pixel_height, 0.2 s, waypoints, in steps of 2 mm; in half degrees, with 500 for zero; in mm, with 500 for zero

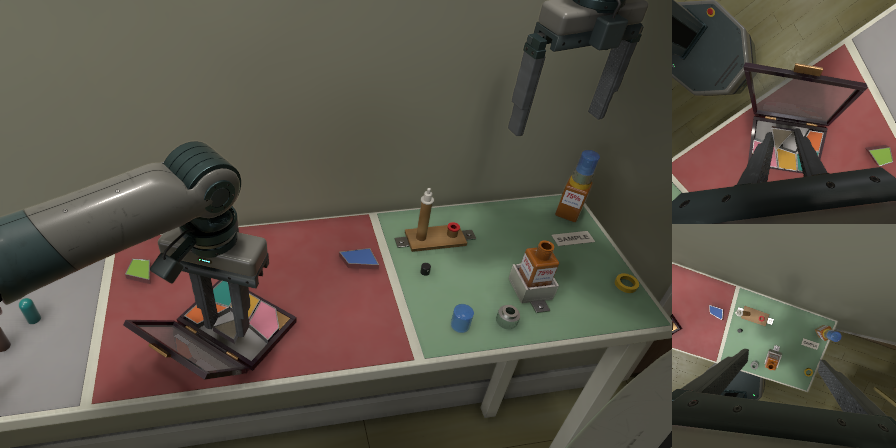R 327 439 705, 0 100 0, 94 0 34, 128. L -145 665 505, 0 100 0, -96 0 27, 37. Camera 1489, 1 68 73, 100 -2 0

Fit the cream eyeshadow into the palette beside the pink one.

R558115525 L226324409500500500496
